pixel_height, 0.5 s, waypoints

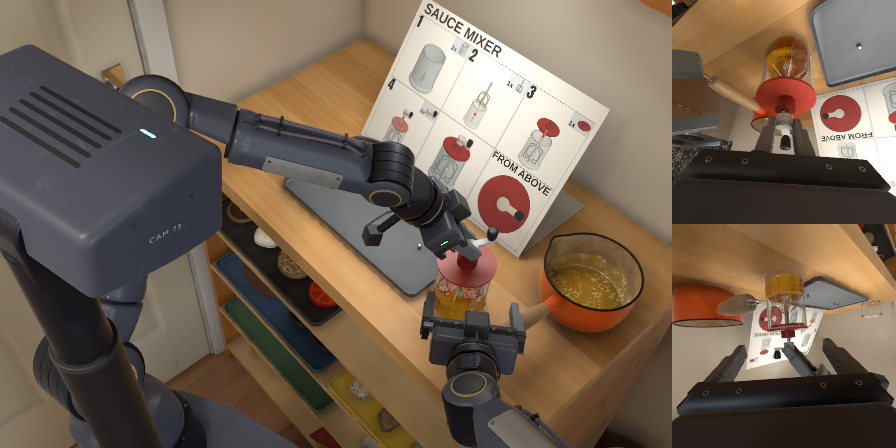R 201 913 620, 15 38 92, -99 0 16, 110. L 208 901 726, 61 79 10, -16 0 99, 23. Base. Camera 1065, 0 76 65, 100 0 0

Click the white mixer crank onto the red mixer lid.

R471306152 L467248155500500500477 B500500500
